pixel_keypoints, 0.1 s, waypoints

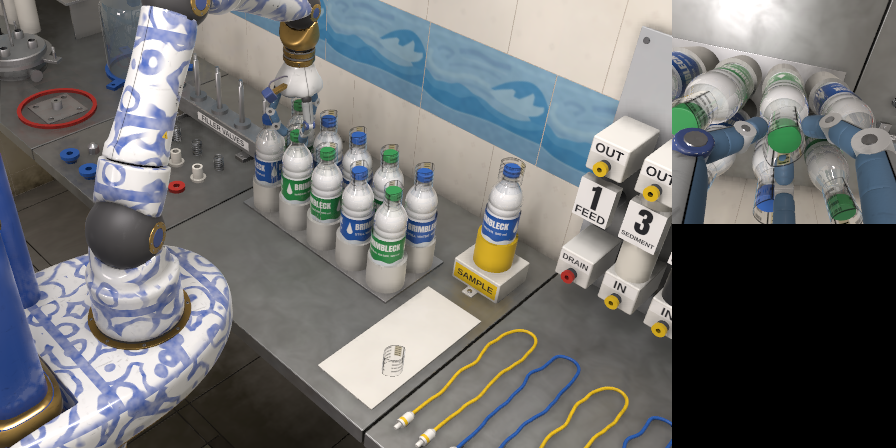R -76 -186 1509, -5 79 62, -43 -57 70, 34, tips 0 -24 146, 23 12 147, -22 13 146. Base. Camera 1027, 4 -78 -62

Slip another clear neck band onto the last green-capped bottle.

R462277499465366503458351496t500502499i497499499m502498499 B500500500
